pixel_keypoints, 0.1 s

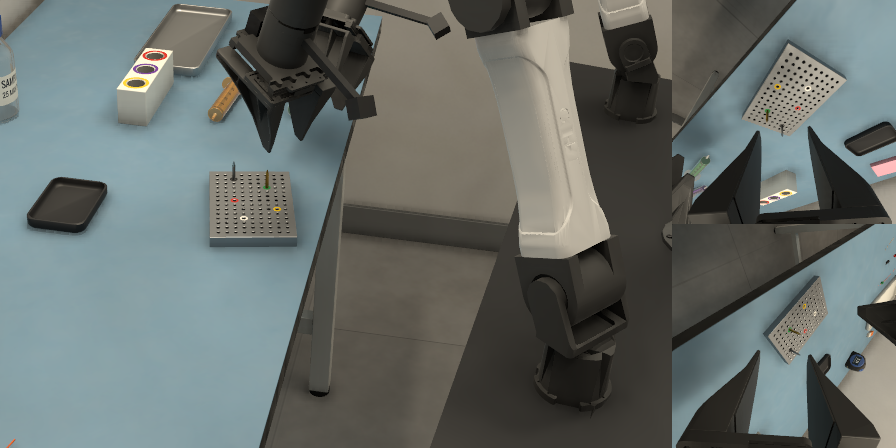R -1 -162 1395, -42 90 -15, -34 -30 -89, 45. L -57 -99 1259, -29 65 71, -73 33 -59, 45. Camera 717, 6 -84 -54

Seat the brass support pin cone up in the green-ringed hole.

R539180500 L478251499428382499471358499
